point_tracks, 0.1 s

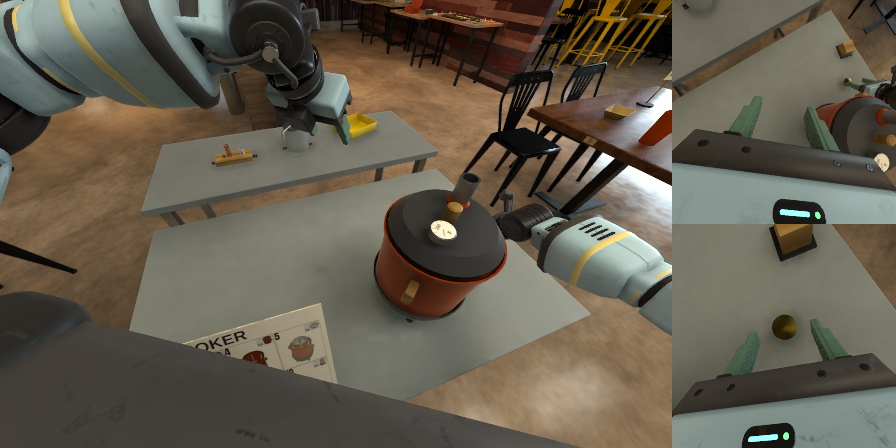R 427 21 707, 2 11 99, 100 2 -2, 71. L -13 -170 416, 26 15 95, 89 34 -30, 59. Base. Head 12 49. Camera 629, 0 -66 -75
0: (497.0, 225.8, 0.588)
1: (455.7, 229.4, 0.708)
2: (484.8, 230.0, 0.706)
10: (301.5, 83.2, 0.302)
11: (347.2, 136.2, 0.404)
12: (309.5, 126.9, 0.428)
base: (0.000, 0.000, 0.000)
head: (0.209, 0.855)

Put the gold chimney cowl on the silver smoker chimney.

0: (494.5, 227.6, 0.596)
1: (454.0, 230.6, 0.716)
2: (482.6, 230.9, 0.715)
10: (301.7, 82.9, 0.302)
11: (347.3, 136.1, 0.404)
12: (309.6, 126.7, 0.428)
